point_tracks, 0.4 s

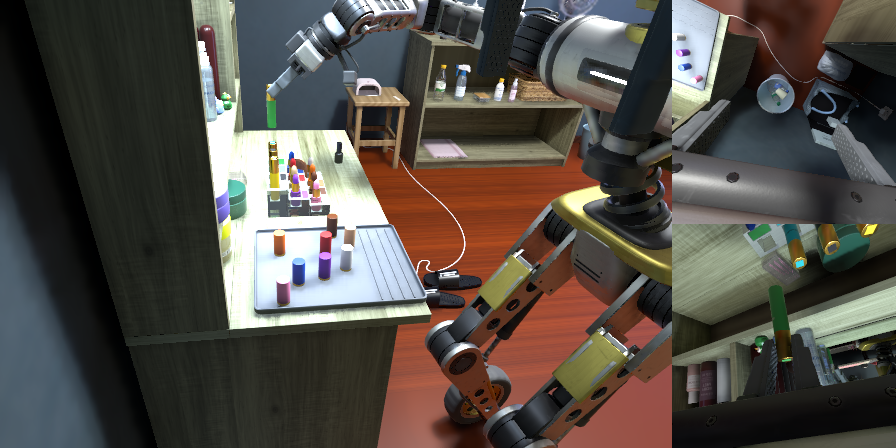R -122 -272 885, -73 53 42, -11 52 -84, 17. L 134 -89 271, -5 85 53, 33 52 -79, 110. Base. Camera 469, 5 -85 -53
0: (317.3, 46.1, 0.834)
1: (276.7, 85.5, 0.900)
2: (272.5, 90.3, 0.869)
10: (631.9, -180.6, 0.207)
11: (645.8, 111.8, 0.220)
12: (489.0, 55.8, 0.323)
base: (0.000, 0.000, 0.000)

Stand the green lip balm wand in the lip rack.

0: (317.0, 79.2, 0.866)
1: (277.2, 115.3, 0.929)
2: (274.1, 119.8, 0.904)
10: (632.0, -180.6, 0.207)
11: (646.0, 111.8, 0.220)
12: (489.1, 55.9, 0.323)
